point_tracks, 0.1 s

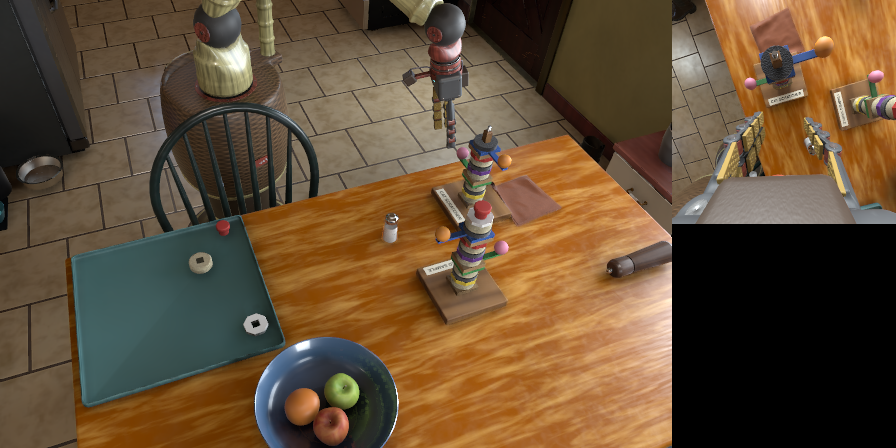R 264 -222 1385, 16 66 74, 10 73 -67, 65. Base. Camera 1130, 1 -68 -73
0: (445.0, 88.0, 1.296)
1: (441.8, 118.9, 1.413)
2: (450.2, 141.1, 1.356)
base: (0.000, 0.000, 0.000)

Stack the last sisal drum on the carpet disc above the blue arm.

0: (423.6, 98.9, 1.294)
1: (421.5, 128.6, 1.412)
2: (429.5, 151.4, 1.355)
